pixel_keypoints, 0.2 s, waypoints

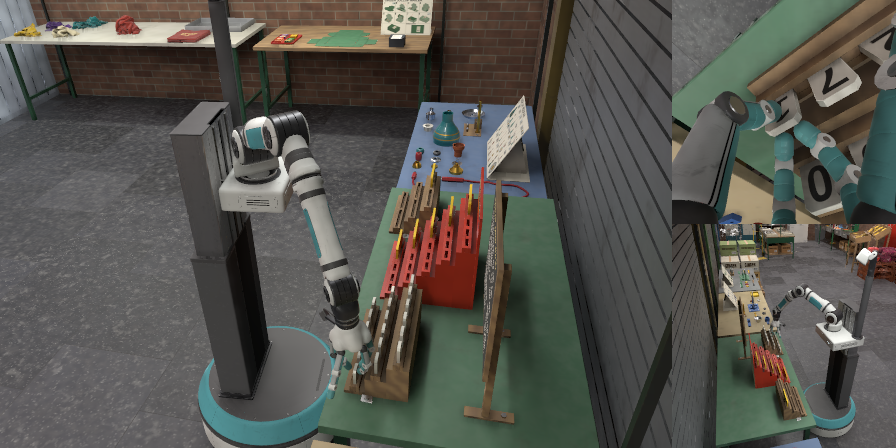R 50 366 1417, 15 85 51, 96 0 -27, 19, tips 0 -17 146, 111 -36 131, 10 14 147, -10 14 146, -113 -37 129. Base. Camera 1144, -5 -84 -54

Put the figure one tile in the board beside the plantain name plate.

R512661503513712502524713503t500504500i503499497m497496500r503496500l500500500 B500500500
